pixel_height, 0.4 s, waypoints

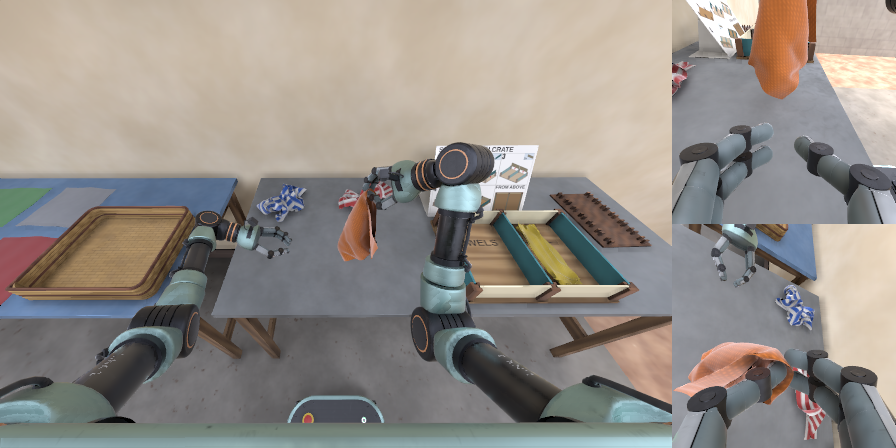R 87 372 445, -55 67 50, -4 -62 78, 0, tips 0 -6 142, 12 8 144, -12 10 145. L -167 597 440, 91 41 0, 0 0 -100, 19, tips 0 18 146, 12 -18 146, -12 -18 147. Base. Head 0 48. Camera 733, 0 74 67, 100 0 0

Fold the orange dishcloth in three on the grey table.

R368190360487514513500t500520488i500483492m500480490 L284245135500500500500t500501500i500500500m500500500 B500500500
